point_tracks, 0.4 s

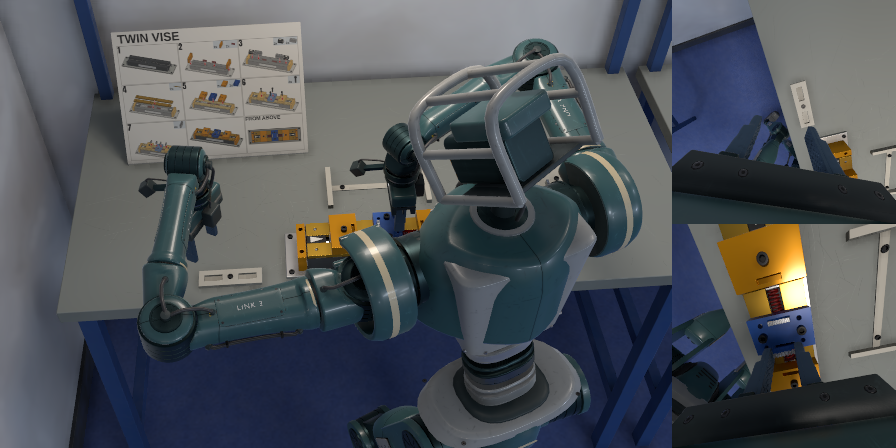R 127 -11 1741, 1 66 75, -7 -75 66, 29. L -252 35 1610, 1 65 76, 42 -69 59, 61. Base. Camera 1409, -1 -66 -75
0: (400.1, 176.1, 1.651)
1: (398.7, 226.6, 1.725)
2: (395.8, 208.5, 1.758)
10: (192.4, 198.3, 1.519)
11: (211.9, 226.5, 1.634)
12: (189.7, 256.7, 1.586)
base: (0.000, 0.000, 0.000)

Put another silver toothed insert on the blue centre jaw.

0: (400.5, 176.4, 1.653)
1: (398.1, 224.8, 1.731)
2: (396.0, 210.4, 1.757)
